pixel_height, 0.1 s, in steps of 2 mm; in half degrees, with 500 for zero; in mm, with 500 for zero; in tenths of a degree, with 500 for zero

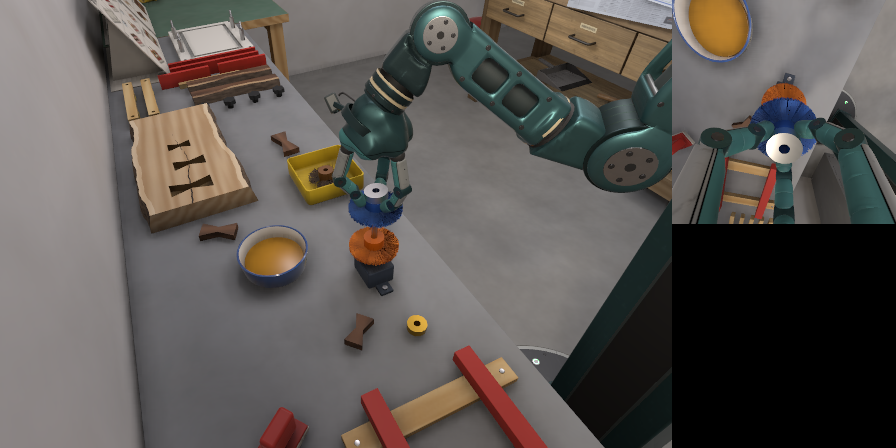R 41 410 495, 0 100 0, 98 0 18, 26, tips 0 -21 152, 19 11 152, -19 11 152. Base. Camera 1430, -3 68 73, 100 4 0

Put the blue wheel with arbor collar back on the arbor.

R374198507500500500485t500516493i480488489m520489489
